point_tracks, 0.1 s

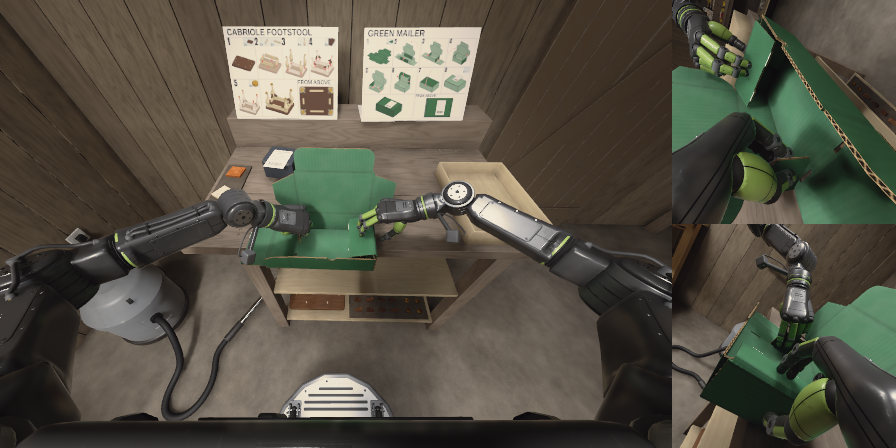R 103 29 616, -41 57 71, -91 -33 -26, 48, tips 15 17 124, 24 79 126, 7 81 126, -10 40 66, -22 39 59. L -106 24 660, -2 23 97, -100 2 -3, 0, tips 15 -40 123, 24 -52 125, 4 -50 125, -10 -43 56, -22 -42 51. Base. Head 0 49. Camera 1409, 0 -66 -75
0: (399.4, 206.5, 0.530)
1: (383.1, 237.4, 0.625)
2: (361.5, 229.5, 0.607)
3: (0.015, 0.017, 0.124)
4: (0.024, 0.079, 0.126)
5: (0.007, 0.081, 0.126)
6: (-0.010, 0.040, 0.066)
7: (-0.022, 0.039, 0.059)
10: (292.2, 221.6, 0.543)
11: (295.5, 231.3, 0.660)
12: (302.3, 231.2, 0.660)
13: (0.015, -0.040, 0.123)
14: (0.024, -0.052, 0.125)
15: (0.004, -0.050, 0.125)
16: (-0.010, -0.043, 0.056)
17: (-0.022, -0.042, 0.051)
base: (0.000, 0.000, 0.000)
head: (-0.002, 0.851)

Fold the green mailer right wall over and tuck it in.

0: (393.2, 206.7, 0.531)
1: (381.4, 238.0, 0.625)
2: (360.5, 232.0, 0.613)
3: (0.015, 0.021, 0.124)
4: (0.024, 0.076, 0.125)
5: (0.007, 0.078, 0.125)
7: (-0.021, 0.039, 0.060)
10: (292.6, 222.0, 0.548)
11: (295.6, 232.1, 0.664)
12: (302.3, 232.1, 0.665)
13: (0.020, -0.078, 0.101)
14: (0.017, -0.027, 0.111)
15: (0.005, -0.037, 0.118)
16: (-0.010, -0.043, 0.055)
17: (-0.021, -0.042, 0.051)
head: (0.000, 0.848)
